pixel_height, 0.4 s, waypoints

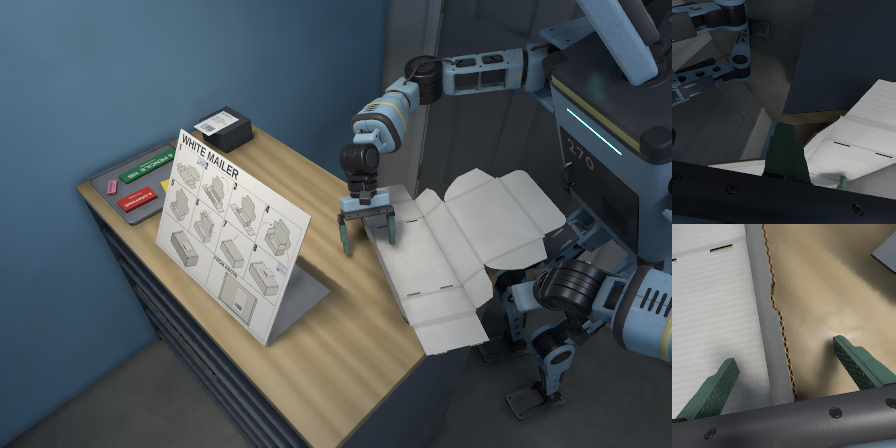R 68 817 751, 11 86 -49, -97 -2 -26, 104. L 368 762 556, -1 84 54, -98 10 -18, 0. Base. Camera 836, -1 71 71, 100 2 0

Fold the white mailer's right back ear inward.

R368247006500500503501 L519295066499500500500 B500500500
